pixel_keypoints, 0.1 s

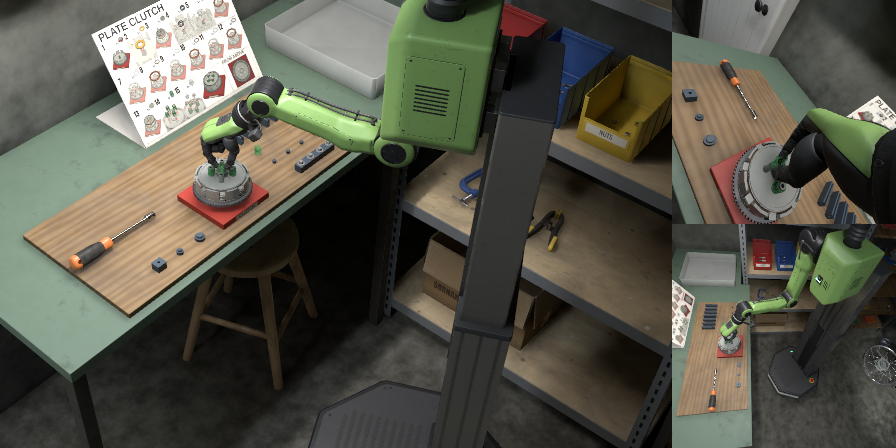R -255 -134 2058, -3 68 73, -98 -16 12, 4, tips 15 32 124, 16 59 126, 7 44 65, -10 42 57. Base. Camera 2317, 4 -73 -69

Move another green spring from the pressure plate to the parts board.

R384334508392395509384393509t501508498i501491497m500501498r500501499 B500500500
